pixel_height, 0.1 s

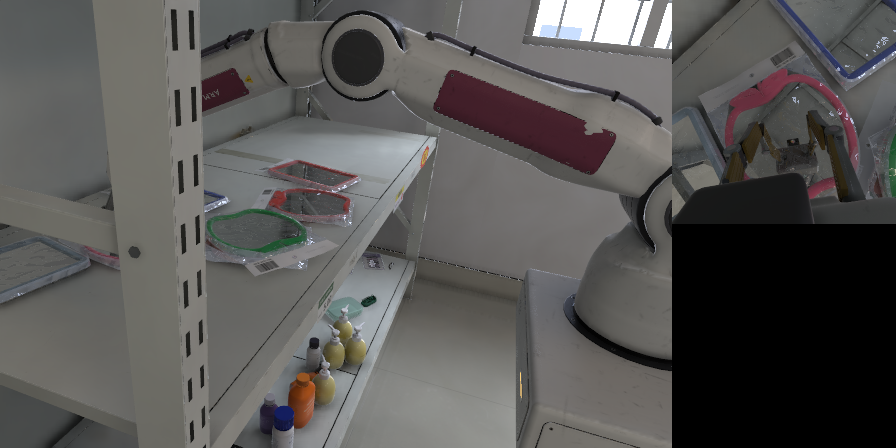R -344 393 833, -30 87 40, 80 0 60, 71. Camera 430, 3 40 92, 100 -9 0

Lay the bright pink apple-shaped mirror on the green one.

R136227030500510499499
